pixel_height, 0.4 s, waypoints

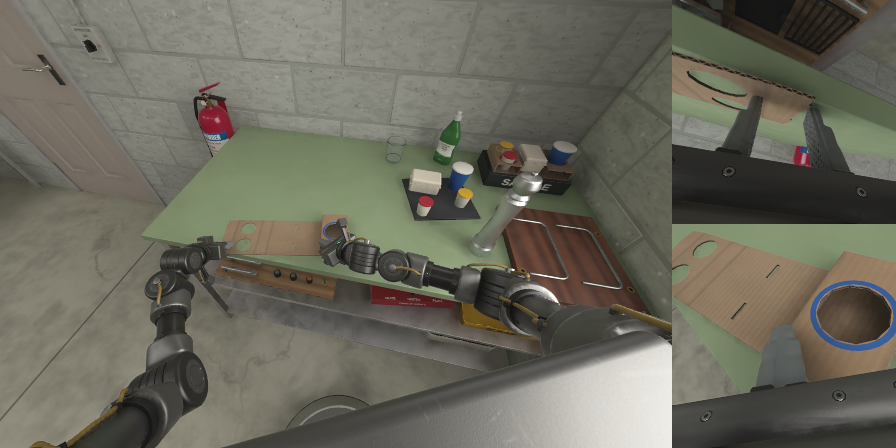R -41 660 487, -55 55 63, 75 0 66, 0. L -390 699 509, 6 66 75, -100 8 1, 41. Base. Head -13 49. Camera 716, 0 76 65, 100 0 0

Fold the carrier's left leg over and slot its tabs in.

R323244043497500497500 L222241027499501499499 B500500500 E501500
